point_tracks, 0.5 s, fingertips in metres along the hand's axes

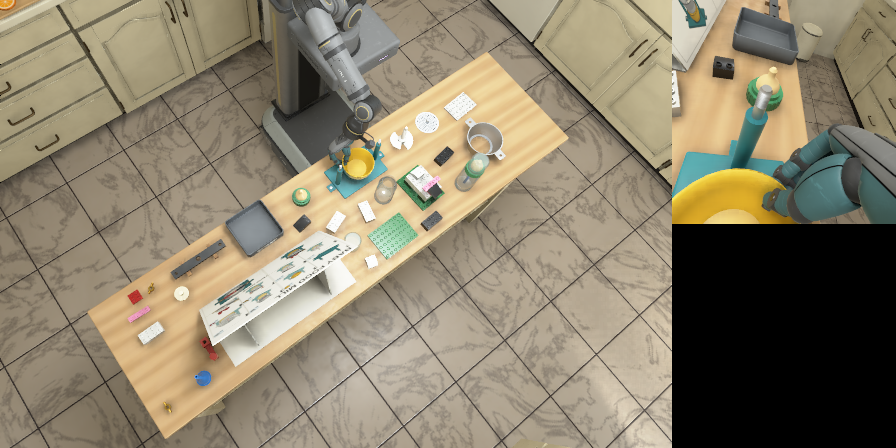R 21 -189 1589, 19 56 81, -98 16 12, 0, tips 12 34 105, 17 45 105, 3 44 105. Base. Camera 1500, 7 -32 -95
0: (334.4, 134.9, 1.492)
1: (345.0, 161.4, 1.588)
2: (338.6, 162.6, 1.590)
3 thumb: (0.012, 0.034, 0.105)
4 index: (0.017, 0.045, 0.105)
5 middle: (0.003, 0.044, 0.105)
base: (0.000, 0.000, 0.000)

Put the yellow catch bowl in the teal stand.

0: (333.6, 137.4, 1.506)
1: (344.5, 163.6, 1.601)
2: (338.3, 164.8, 1.604)
3 thumb: (0.012, 0.045, 0.100)
4 index: (0.017, 0.038, 0.102)
5 middle: (0.004, 0.040, 0.103)
